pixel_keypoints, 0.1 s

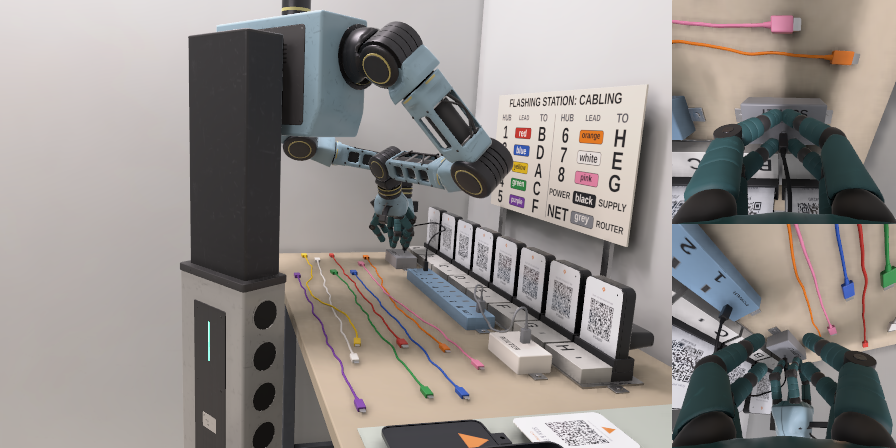R 152 26 1489, 13 77 62, -95 -9 31, 38, tips 19 -27 131, 19 27 131, -19 27 131, -19 -27 131. L 183 54 1645, -4 98 17, -20 -17 96, 0, tips 19 4 131, 19 -9 131, -19 -12 131, -19 11 131. Base. Camera 407, 3 -98 -18

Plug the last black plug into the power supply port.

R553459500568515499545512501t500499500i500501500m500500500 L564466500560526500563529500t500498499i500503499m500504499r500495498 B500500500
